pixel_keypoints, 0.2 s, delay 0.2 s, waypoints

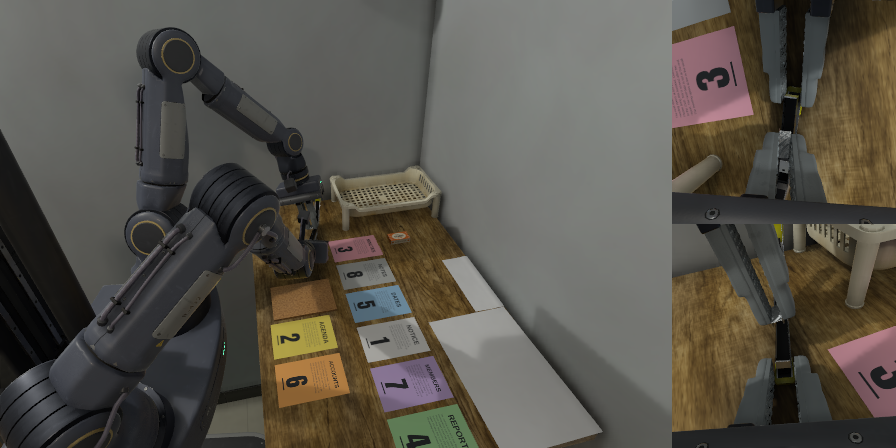R -65 52 1051, 11 -12 99, 99 3 -10, 16. L -66 -1 1070, 25 87 42, -96 18 21, 9. Base. Camera 1572, -3 -82 -57

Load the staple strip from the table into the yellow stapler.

R466541500468528499480529500 L462442504471504503478502504 B500500500
